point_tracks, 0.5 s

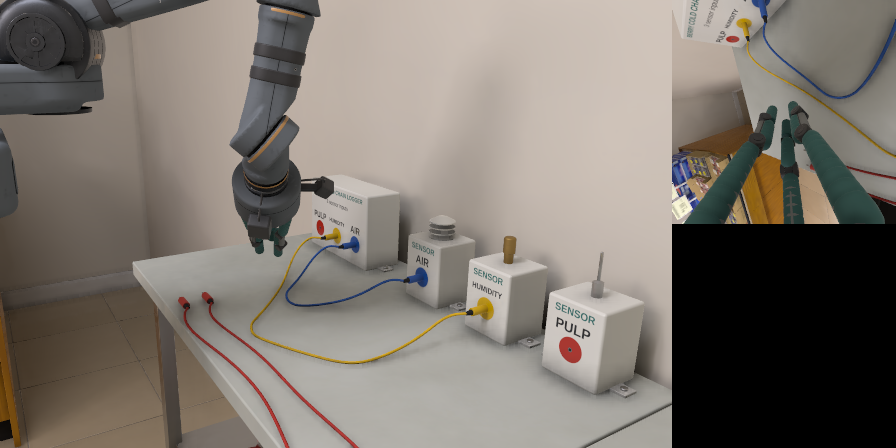R -115 34 1022, -7 50 86, 79 55 -25, 22. Base. Camera 403, 1 -96 -27
0: (266.9, 206.3, 0.918)
1: (259.5, 236.1, 1.027)
2: (278.0, 249.6, 1.016)
base: (0.000, 0.000, 0.000)

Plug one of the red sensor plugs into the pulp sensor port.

0: (248.8, 221.9, 0.859)
1: (227.8, 257.9, 0.955)
2: (251.7, 267.9, 0.955)
